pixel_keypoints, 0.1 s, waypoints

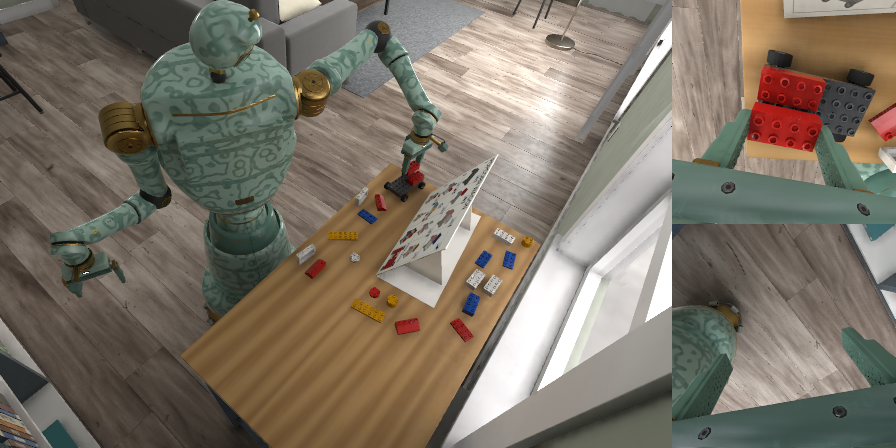R -709 186 1165, -6 64 77, -89 31 -32, 110. L 269 -206 1375, -8 63 78, -74 49 -46, 62. Base. Camera 1741, 6 -63 -78

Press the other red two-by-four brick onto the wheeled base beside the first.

R248557500289579500242602500 L582372500567419502580406498 B500500499
